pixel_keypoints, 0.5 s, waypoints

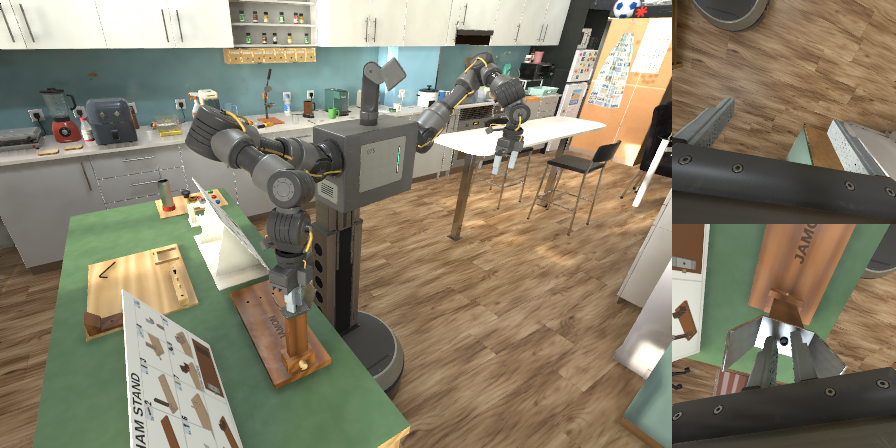R -98 187 817, 0 88 48, 46 -42 78, 17. L 651 -217 1347, -1 88 48, 78 -29 55, 110. Base. Camera 1638, 1 -88 -48

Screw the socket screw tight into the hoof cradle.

R455554501456621507459613493 L673369500 B500500500
